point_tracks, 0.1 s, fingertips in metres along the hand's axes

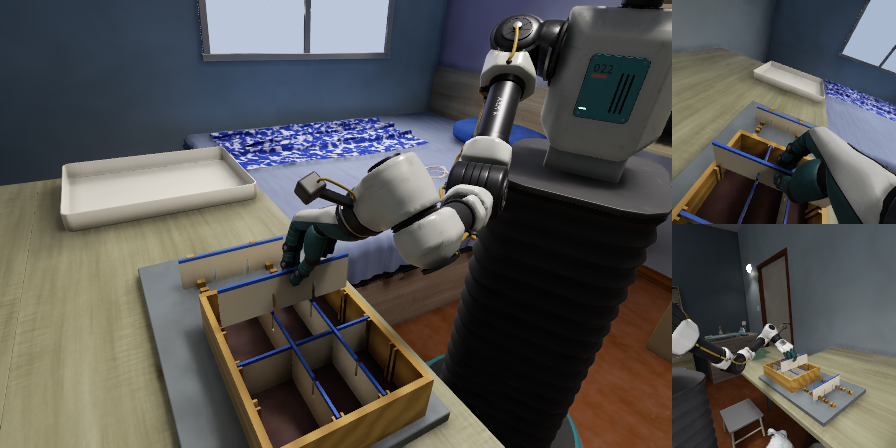R -62 75 591, -38 86 34, -46 -50 74, 0, tips 15 40 124, 23 53 126, 6 54 125, -10 42 56, -22 42 51. Base. Camera 512, 5 -87 -48
0: (323.1, 202.4, 0.550)
1: (295.8, 277.4, 0.584)
2: (290.6, 269.4, 0.598)
3 thumb: (0.015, 0.040, 0.124)
4 index: (0.023, 0.053, 0.126)
5 middle: (0.006, 0.054, 0.125)
6 ring: (-0.010, 0.042, 0.056)
7 little: (-0.022, 0.042, 0.051)
base: (0.000, 0.000, 0.000)

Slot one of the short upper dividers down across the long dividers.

0: (322.8, 207.2, 0.553)
1: (295.3, 281.5, 0.587)
2: (290.2, 273.3, 0.602)
3 thumb: (0.017, 0.056, 0.118)
4 index: (0.022, 0.046, 0.123)
5 middle: (0.006, 0.047, 0.121)
7 little: (-0.021, 0.041, 0.051)
